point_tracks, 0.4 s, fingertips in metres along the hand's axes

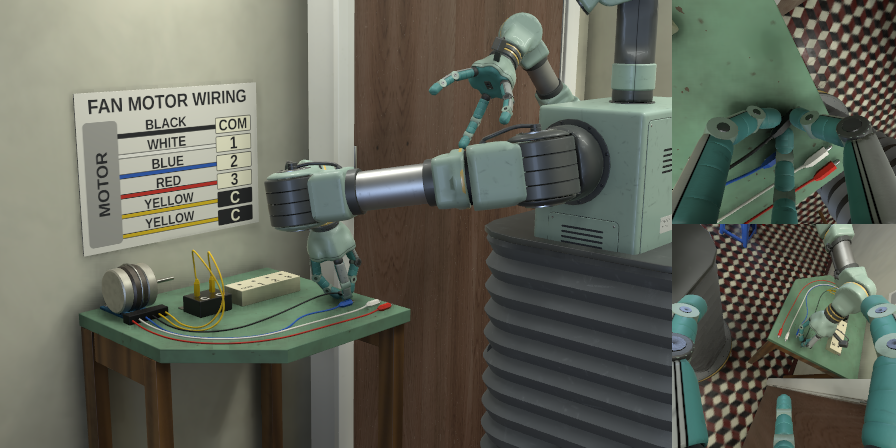R 249 -202 1724, -50 75 -43, -73 -10 68, 142, tips 0 -82 147, 71 41 147, -71 41 147. L 14 132 1777, 23 87 43, 67 -46 58, 11, tips 0 15 145, 11 -6 146, -11 -6 146. Base. Camera 534, 0 -98 -22
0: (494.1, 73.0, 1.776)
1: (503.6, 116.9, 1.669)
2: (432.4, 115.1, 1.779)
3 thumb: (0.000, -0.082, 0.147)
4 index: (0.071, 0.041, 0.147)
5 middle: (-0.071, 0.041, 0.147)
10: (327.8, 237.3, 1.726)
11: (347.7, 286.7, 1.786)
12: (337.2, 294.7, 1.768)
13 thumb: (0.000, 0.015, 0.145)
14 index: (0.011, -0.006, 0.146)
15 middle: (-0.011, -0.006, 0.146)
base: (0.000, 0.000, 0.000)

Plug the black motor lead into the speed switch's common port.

0: (494.2, 73.0, 1.776)
1: (503.6, 116.9, 1.669)
2: (432.5, 115.1, 1.779)
10: (331.9, 229.0, 1.714)
11: (346.1, 279.0, 1.779)
12: (338.5, 283.9, 1.768)
13 thumb: (0.000, 0.007, 0.142)
14 index: (-0.001, 0.000, 0.139)
15 middle: (0.001, 0.001, 0.138)
